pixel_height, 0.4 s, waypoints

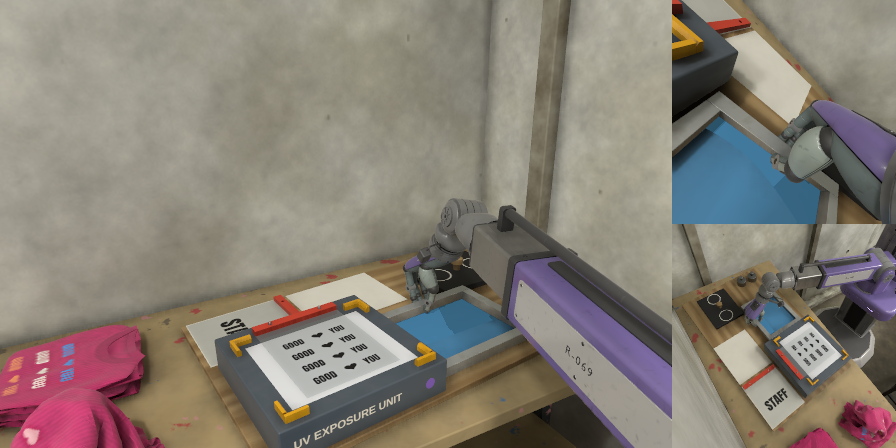R 156 498 911, 5 100 -7, -53 8 84, 15, tips 15 32 122, 20 61 122, 3 62 123, -13 61 120, -27 59 108. Base. Camera 531, -1 33 94, 100 4 0

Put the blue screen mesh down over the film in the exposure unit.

R421278089500500500485t504527487i500485495m500493497r501494498l500500500
